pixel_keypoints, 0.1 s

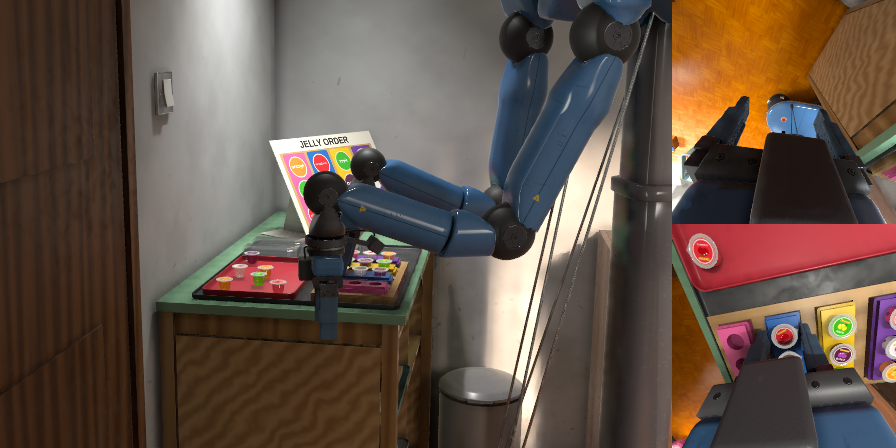R 14 88 1962, -24 94 23, 18 -19 97, 45. L -18 168 1556, 0 98 19, -10 -19 98, 94. Base. Camera 524, 1 -98 -19

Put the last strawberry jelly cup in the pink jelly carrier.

R519478500503562500508551500 L489543500 B500500500
